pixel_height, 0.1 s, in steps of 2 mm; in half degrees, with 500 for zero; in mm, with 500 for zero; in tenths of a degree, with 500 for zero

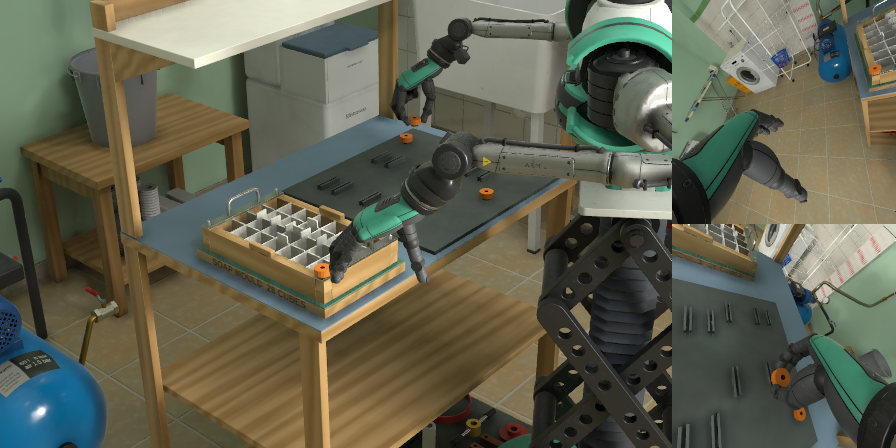R 149 904 2217, 0 100 1, -99 0 -12, 22, tips 15 26 124, 24 63 125, 7 64 125, -10 43 56, -22 42 51. L 42 764 1302, 0 100 0, 98 0 -22, 96, tips 15 12 123, 21 -106 124, 4 -106 125, -13 -107 122, -28 -104 102. Base. Camera 1833, -1 47 88, 100 3 0

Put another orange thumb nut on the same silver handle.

R411122468498480500485t501511498i499496499m500493497r500499500l501500500 L380271535 B500500500
